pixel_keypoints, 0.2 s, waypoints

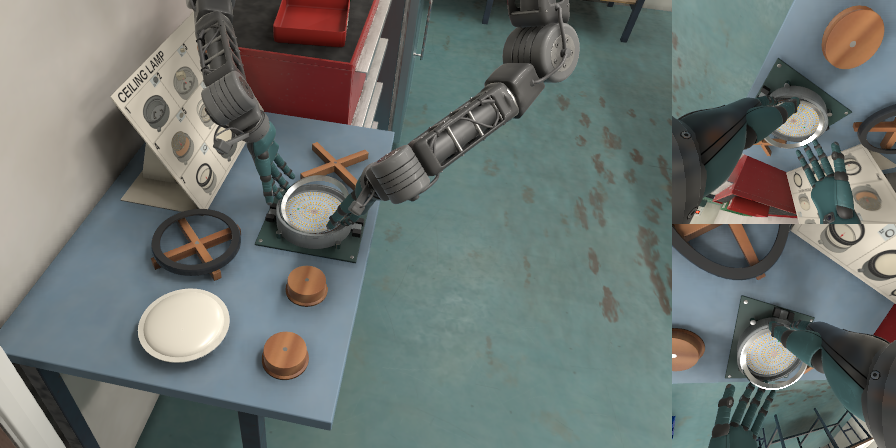R -67 -80 1095, 82 54 18, -33 19 93, 38, tips 68 88 87, 33 138 102, 6 144 112, -22 140 103. L -20 -71 1069, -77 -31 56, -35 -53 -77, 40, tips 69 -88 86, 33 -138 102, 6 -147 108, -22 -139 103. Base. Camera 825, 5 -72 -69

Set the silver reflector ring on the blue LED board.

R414386501469432499460444503t500500500i499500500m500508492r500499500 L539470500482428498494458502t500500500i501500500m500500500r500500501 B500500500
